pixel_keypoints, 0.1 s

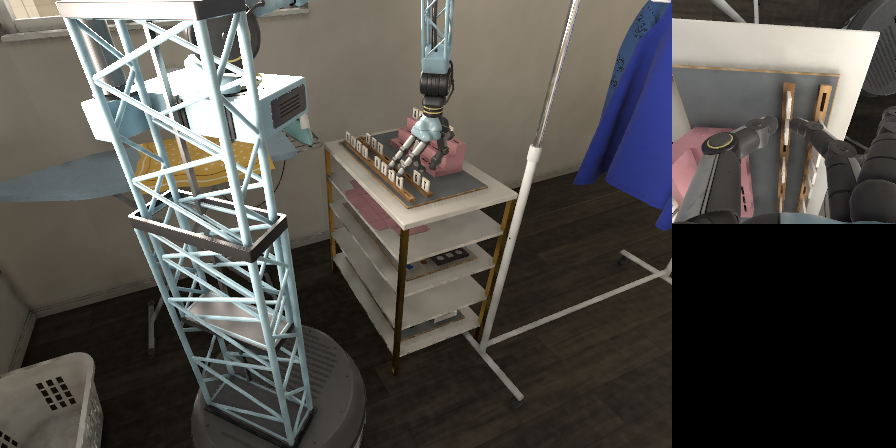R 311 -198 1312, 5 82 57, -93 25 -28, 15, tips 0 -21 176, 30 124 157, 0 18 178, -30 124 157. Base. Camera 709, -4 -82 -57

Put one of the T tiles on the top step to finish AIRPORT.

R592370502595419503584422500t500500500i500500500m500500500r500500500 B500500500
